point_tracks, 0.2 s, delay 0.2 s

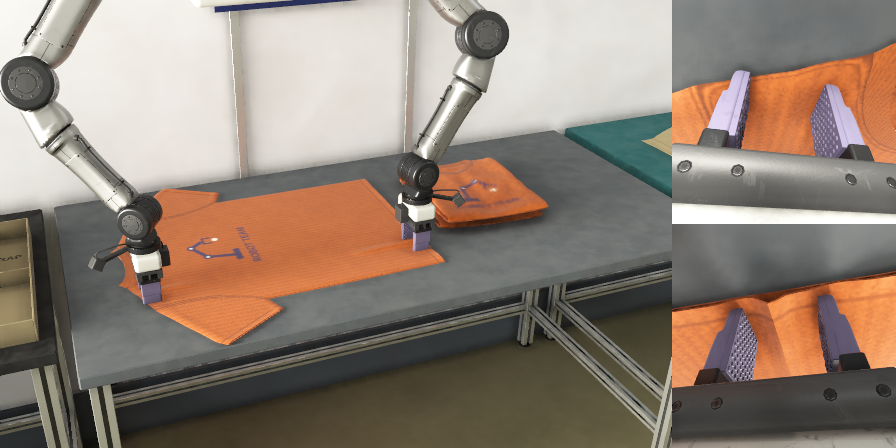R 186 35 1889, 1 89 46, 35 43 -83, 51. L -393 139 1700, 1 89 46, -35 -43 83, 51. Base. Camera 1718, -1 -89 -46
0: (416.2, 191.8, 1.834)
1: (408.0, 231.5, 1.919)
2: (421.0, 245.0, 1.859)
10: (142.1, 238.8, 1.645)
11: (146.3, 280.5, 1.730)
12: (151.5, 297.3, 1.671)
base: (0.000, 0.000, 0.000)

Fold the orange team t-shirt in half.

0: (416.1, 192.5, 1.835)
1: (408.4, 232.8, 1.918)
2: (420.5, 245.2, 1.863)
10: (141.9, 239.6, 1.645)
11: (146.3, 281.7, 1.729)
12: (151.2, 297.4, 1.673)
